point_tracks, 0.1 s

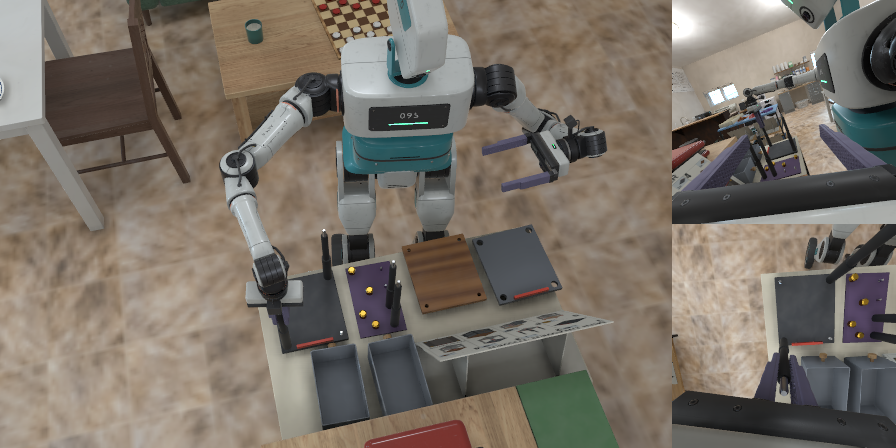R -137 235 1767, 3 52 85, 100 -2 -2, 17. L 407 -142 1810, -97 25 -4, -21 -72 67, 128. Base. Camera 1819, -3 -52 -85
0: (274.9, 296.9, 1.665)
1: (272.4, 317.8, 1.768)
2: (287.4, 317.5, 1.767)
10: (540.6, 155.5, 1.814)
11: (485.2, 148.4, 1.859)
12: (506.2, 187.1, 1.761)
base: (0.000, 0.000, 0.000)

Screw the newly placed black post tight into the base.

0: (275.6, 297.0, 1.666)
1: (276.8, 316.4, 1.770)
2: (284.2, 319.1, 1.766)
10: (540.6, 155.5, 1.815)
11: (485.1, 148.4, 1.859)
12: (506.4, 187.1, 1.761)
